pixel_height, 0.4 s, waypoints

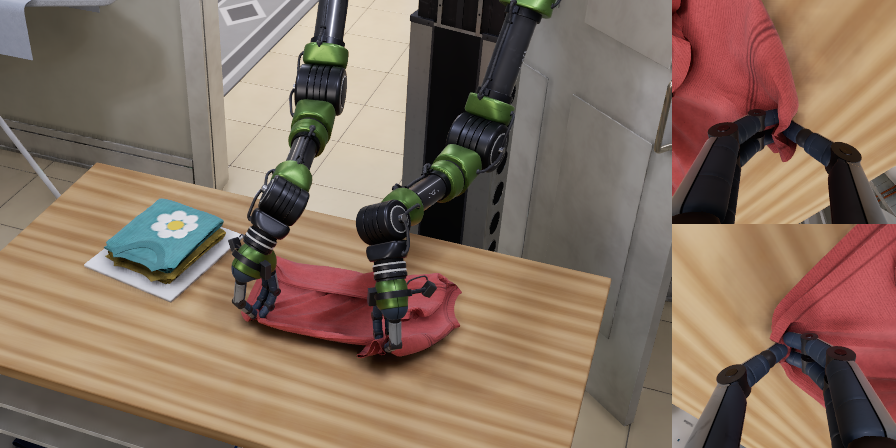R -144 1256 1467, -1 100 -5, 77 4 63, 0, tips 0 -4 146, 12 8 146, -12 8 146. L 107 1242 1356, -1 100 -4, 23 -4 -97, 0, tips 0 5 140, 12 -8 144, -12 -9 144. Base. Camera 1293, 1 58 81, 100 -1 0

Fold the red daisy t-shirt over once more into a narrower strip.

R257297052487500503501t500533477i500475486m500474485 L392314090486505503500t500480488i500518491m500519490
